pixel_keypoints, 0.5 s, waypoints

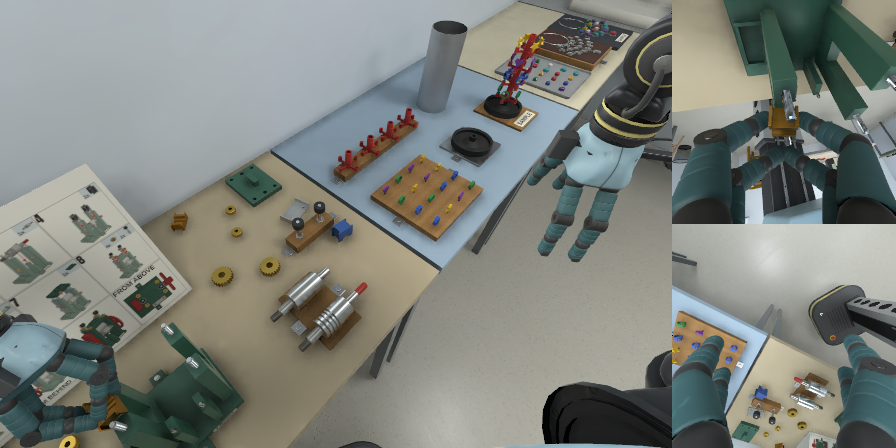R 307 -17 466, 0 62 78, -24 76 -61, 112, tips 19 -66 131, 19 66 131, -19 66 131, -19 -66 131. L -286 219 395, 51 73 45, 68 -67 30, 20, tips 19 18 130, 19 -18 130, -19 -5 125, -19 5 126. Base. Camera 1485, 0 -62 -78

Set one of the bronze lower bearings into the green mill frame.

R770376502709433501723536501t500500500i500500500m500500500r500500500 L185667555276755513256781518t500473487i500541471m500524483r500475483 B500500500
